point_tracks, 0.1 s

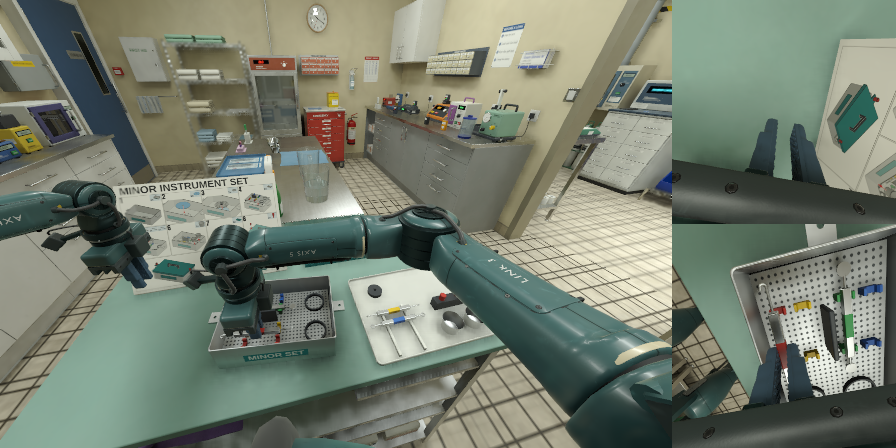R -161 211 452, 0 83 56, -11 -56 82, 9. L -446 126 516, 0 82 57, -11 -56 82, 16. Base. Camera 517, 0 -83 -56
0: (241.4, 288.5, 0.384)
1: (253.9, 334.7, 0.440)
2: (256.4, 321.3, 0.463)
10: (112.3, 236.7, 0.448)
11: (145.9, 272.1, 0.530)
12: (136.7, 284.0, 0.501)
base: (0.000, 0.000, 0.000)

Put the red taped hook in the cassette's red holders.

0: (241.0, 290.0, 0.387)
1: (254.4, 333.5, 0.447)
2: (256.1, 324.2, 0.463)
